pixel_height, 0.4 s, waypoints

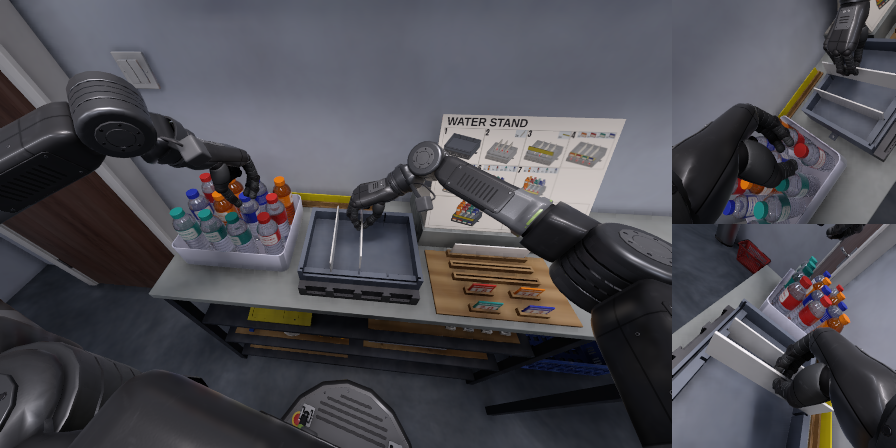R 60 446 403, -11 99 2, -99 -11 8, 0, tips 15 38 124, 23 53 125, 6 53 125, -10 43 56, -22 42 51. L -193 305 355, 0 100 0, -51 0 -86, 16, tips 15 -31 125, 24 -62 125, 6 -62 125, -10 -40 66, -21 -39 60. Base. Head 19 45. Camera 587, -1 74 67, 100 2 0

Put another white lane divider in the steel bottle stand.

R360225134t500509497i499495498m500495498r500499500l500500500 L242195282500500500501t500500500i500500501m500500500r500500500l500500500 B500500500
